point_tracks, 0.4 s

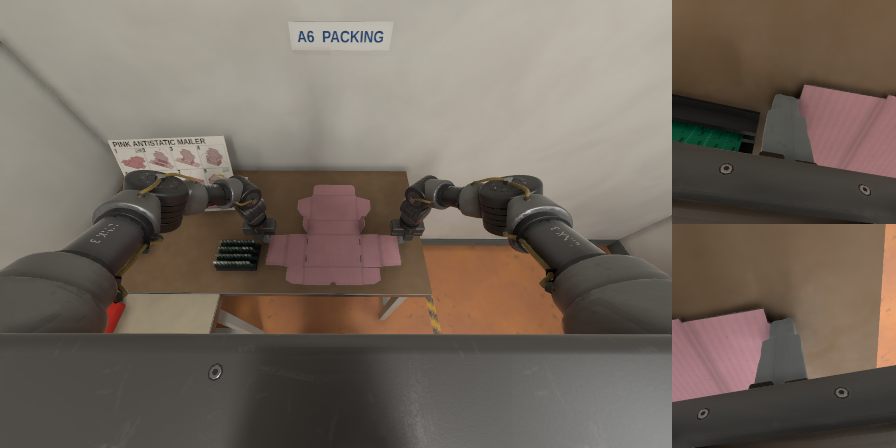R 255 63 908, 2 53 85, 100 0 -2, 0. L -275 60 909, -2 53 85, 100 1 1, 0. Base. Head 0 58. Camera 1618, 0 -53 -85
0: (407.4, 222.8, 0.807)
1: (397.3, 239.0, 0.908)
2: (402.4, 239.0, 0.908)
10: (257.2, 222.0, 0.808)
11: (268.0, 238.3, 0.910)
12: (262.9, 238.3, 0.909)
base: (0.000, 0.000, 0.000)
head: (0.002, 1.010)

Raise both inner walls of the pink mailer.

0: (406.7, 218.6, 0.784)
1: (395.9, 235.7, 0.886)
2: (401.1, 235.7, 0.885)
10: (258.0, 217.9, 0.785)
11: (269.4, 235.1, 0.887)
12: (264.2, 235.0, 0.887)
